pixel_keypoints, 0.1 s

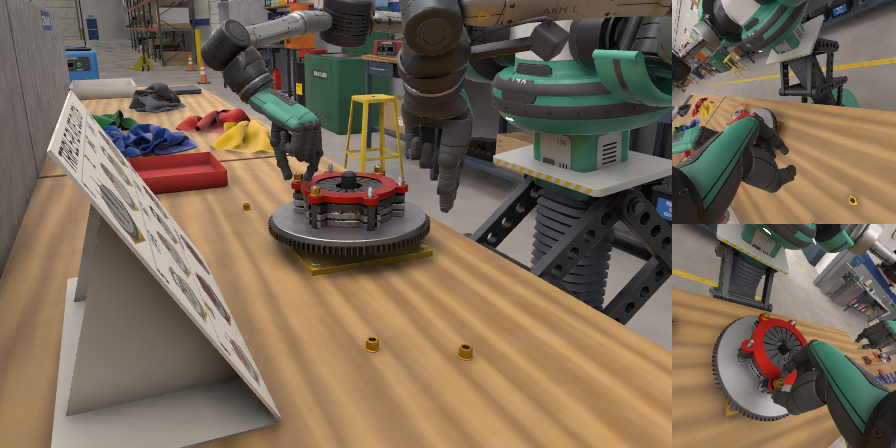R -61 -83 927, 1 95 32, 97 8 -24, 8, tips 16 30 125, 15 64 125, 7 44 64, -10 42 58, -22 41 52. L 127 -33 651, 1 94 33, -29 32 -90, 9, tips 15 -30 124, 15 -64 125, 6 -43 74, -10 -40 66, -21 -39 59. Base. Camera 342, -1 -95 -32

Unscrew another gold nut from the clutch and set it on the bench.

R459307500454418507468422492t500500500i500500500m499500507r500499505l501499504 L617293500i499500500m500500499r500500500l500500500 B500500500
